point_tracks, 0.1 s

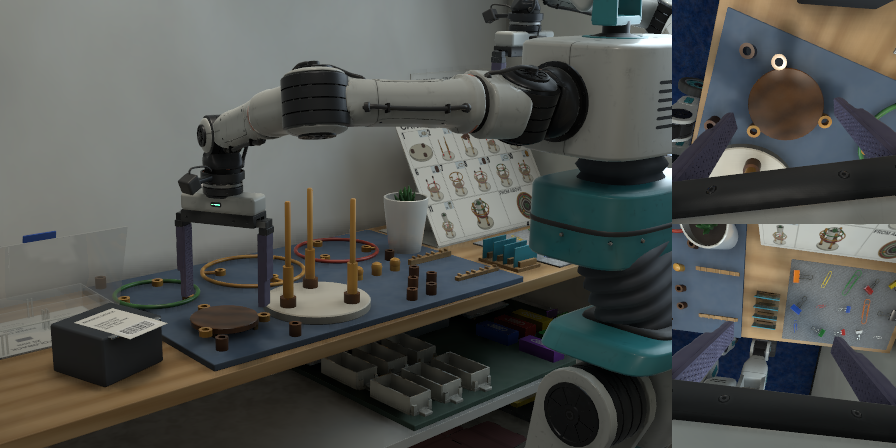R 377 -225 1897, -1 97 25, 78 -15 61, 128. L -179 112 1501, -1 97 23, -93 -9 35, 128. Base. Camera 552, 0 -97 -25
0: (522.6, 53.3, 1.867)
1: (495.0, 115.7, 1.852)
2: (542.7, 110.1, 1.942)
10: (222.6, 220.1, 1.473)
11: (184.1, 287.1, 1.526)
12: (265.5, 297.7, 1.475)
base: (0.000, 0.000, 0.000)

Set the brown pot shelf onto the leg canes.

0: (522.8, 53.4, 1.868)
1: (495.1, 115.8, 1.852)
2: (542.8, 110.1, 1.942)
10: (220.9, 223.8, 1.473)
11: (182.8, 290.2, 1.529)
12: (264.2, 301.1, 1.478)
